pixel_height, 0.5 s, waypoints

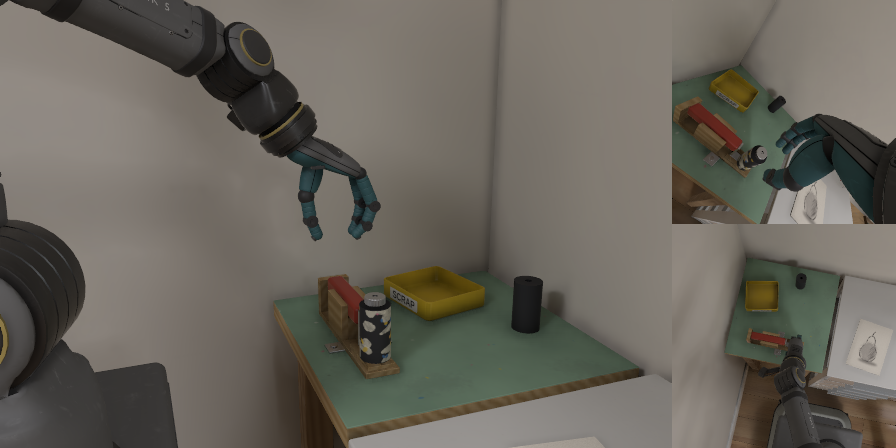R -4 206 691, 0 100 0, 97 0 25, 32, tips 13 17 104, 20 62 105, 5 62 105. Base. Camera 388, -1 28 96, 100 2 0

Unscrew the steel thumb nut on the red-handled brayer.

R371262137500514499499t500500500i500499500m500500500
